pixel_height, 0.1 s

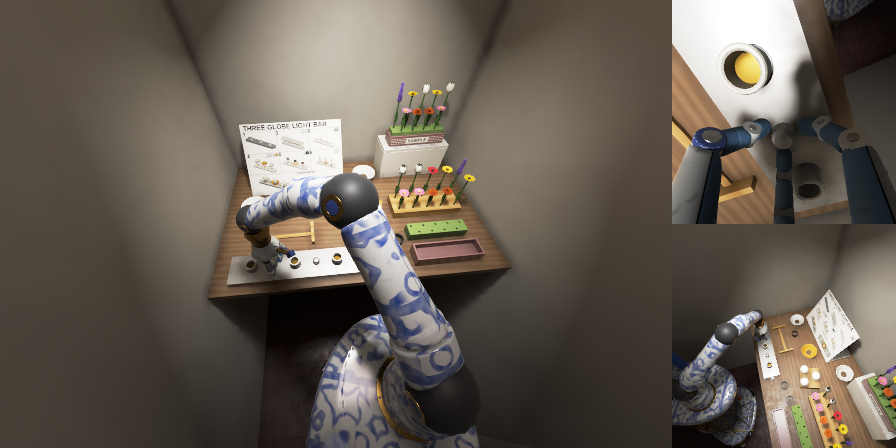R -220 712 380, 1 100 1, -74 1 -67, 33, tips 0 -24 146, 22 12 147, -21 12 147. Base. Camera 754, 0 79 61, 100 0 0

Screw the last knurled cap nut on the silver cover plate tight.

R272262042500440499499t500500500i500500500m500500500 B500500500
